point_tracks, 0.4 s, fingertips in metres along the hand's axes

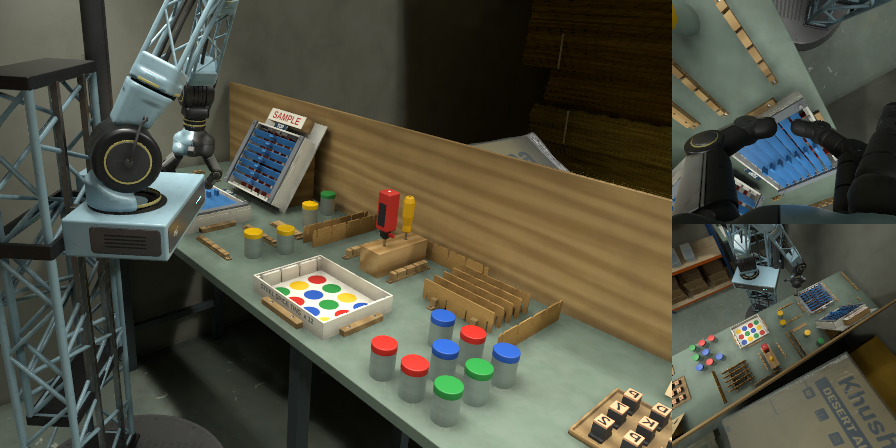R -412 -104 1609, -13 91 40, -99 -8 -13, 16, tips 0 -21 157, 30 124 157, 0 19 161, -30 125 157. Base. Camera 672, 6 -93 -37
0: (193.0, 146.8, 1.561)
1: (198.3, 187.5, 1.611)
2: (185.6, 186.4, 1.606)
3 thumb: (0.000, -0.021, 0.157)
4 index: (0.030, 0.124, 0.157)
5 middle: (0.000, 0.019, 0.161)
6 ring: (-0.030, 0.125, 0.157)
base: (0.000, 0.000, 0.000)

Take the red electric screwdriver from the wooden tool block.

0: (206.7, 132.2, 1.535)
1: (211.7, 174.1, 1.584)
2: (198.5, 172.9, 1.580)
3 thumb: (0.000, -0.021, 0.158)
4 index: (0.030, 0.125, 0.157)
5 middle: (0.000, 0.018, 0.160)
